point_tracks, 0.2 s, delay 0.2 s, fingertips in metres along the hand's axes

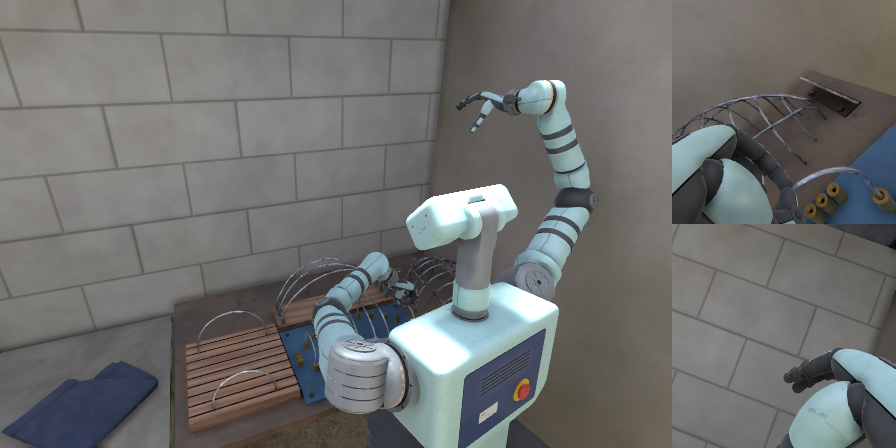R 364 -297 1025, -62 50 60, -17 -83 53, 81, tips 13 -10 103, 18 89 104, 3 90 105. L 241 277 1235, 13 93 33, -93 23 -27, 0, tips 15 -33 90, 16 -43 91, 5 -38 53. Base. Camera 827, 0 -92 -40
0: (503.4, 85.5, 0.953)
1: (471.5, 129.4, 0.999)
2: (458.7, 104.9, 1.051)
3 thumb: (0.013, -0.010, 0.103)
4 index: (0.018, 0.089, 0.104)
5 middle: (0.003, 0.090, 0.105)
10: (404.0, 273.5, 1.195)
11: (403.9, 305.9, 1.232)
12: (409.2, 304.1, 1.238)
13 thumb: (0.015, -0.033, 0.090)
14 index: (0.016, -0.043, 0.091)
15 middle: (0.005, -0.038, 0.053)
base: (0.000, 0.000, 0.000)

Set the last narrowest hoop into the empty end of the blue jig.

0: (503.3, 85.5, 0.953)
1: (471.5, 129.4, 0.999)
2: (458.6, 104.8, 1.051)
10: (403.4, 277.2, 1.199)
11: (403.3, 309.3, 1.237)
12: (408.5, 307.6, 1.242)
13 thumb: (0.018, -0.051, 0.078)
14 index: (0.020, -0.027, 0.078)
15 middle: (0.005, -0.037, 0.054)
